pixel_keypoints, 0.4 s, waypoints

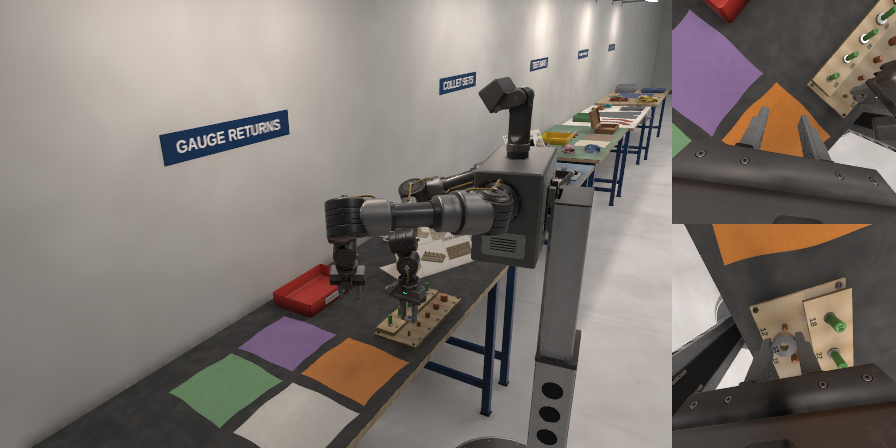R 251 322 1690, 6 94 34, -77 -17 61, 31. L 46 233 1602, 10 76 65, 99 0 -14, 42. Base. Camera 985, -5 -94 -34

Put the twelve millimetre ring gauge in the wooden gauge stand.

R571594502577643504566638500 L510567500 B500500500
